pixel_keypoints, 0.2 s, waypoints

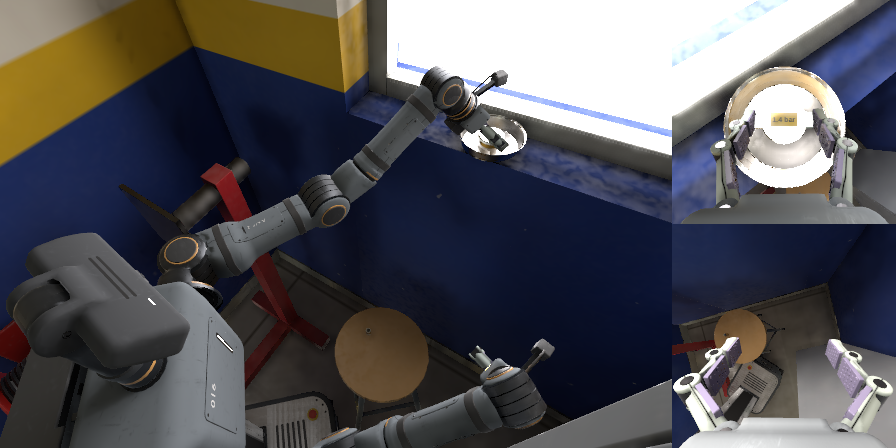R 335 307 727, 35 26 90, 65 63 -43, 106. L 365 -211 854, 71 23 67, 32 73 -60, 74. Camera 1895, -10 -60 -79

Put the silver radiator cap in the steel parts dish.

R669740500639690500692766500 L629332500667385496641346504
